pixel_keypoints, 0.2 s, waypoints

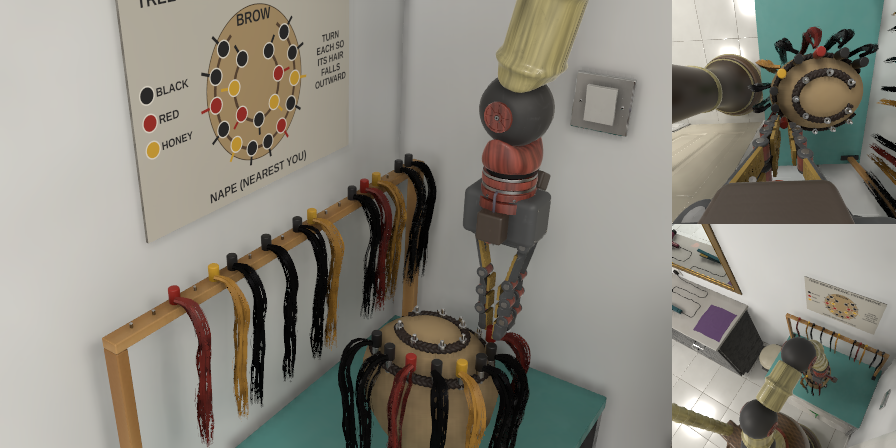R 205 119 984, 1 89 45, -80 -26 54, 12. Base. Camera 1543, 0 -89 -45

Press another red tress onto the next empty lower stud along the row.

R665517501664645504649636498
